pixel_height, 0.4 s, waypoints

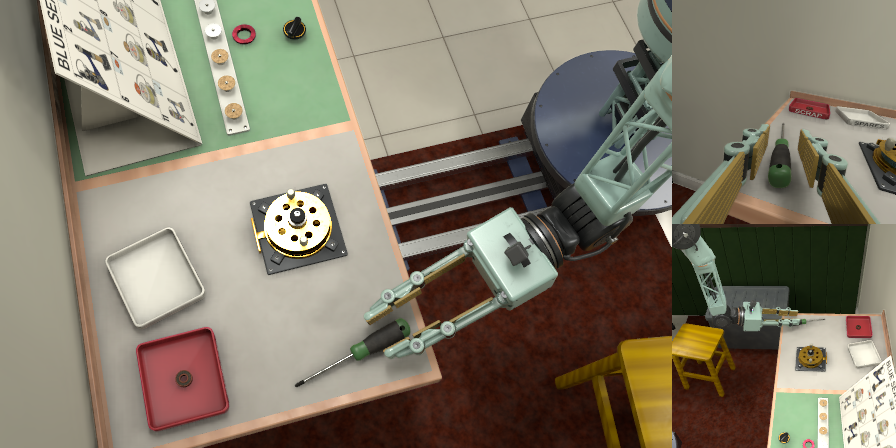R 107 999 260, -86 23 -46, -47 0 88, 46. Camera 1050, 3 92 39, 100 -3 0

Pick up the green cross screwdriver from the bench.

R383336019493500514500
